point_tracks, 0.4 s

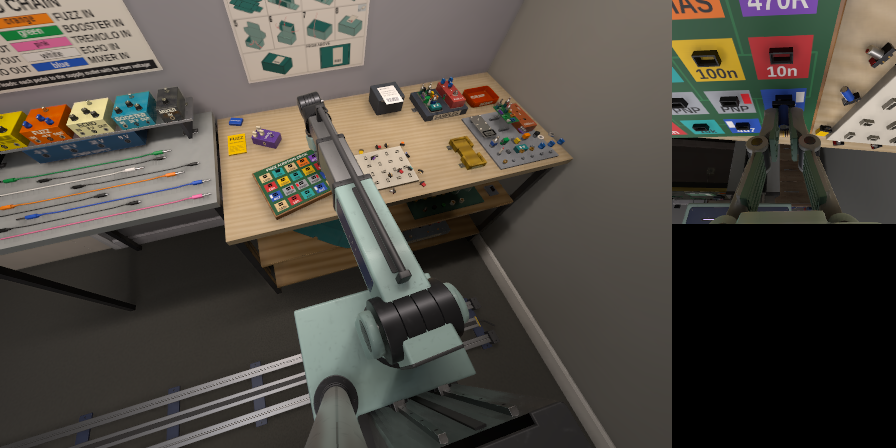R -39 -216 957, 20 76 62, 86 -44 25, 9. Base. Camera 790, 0 -49 -87
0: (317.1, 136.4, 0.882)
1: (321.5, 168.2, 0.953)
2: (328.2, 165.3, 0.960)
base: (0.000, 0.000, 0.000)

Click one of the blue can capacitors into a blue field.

0: (317.4, 138.9, 0.891)
1: (322.8, 169.8, 0.963)
2: (327.4, 167.9, 0.968)
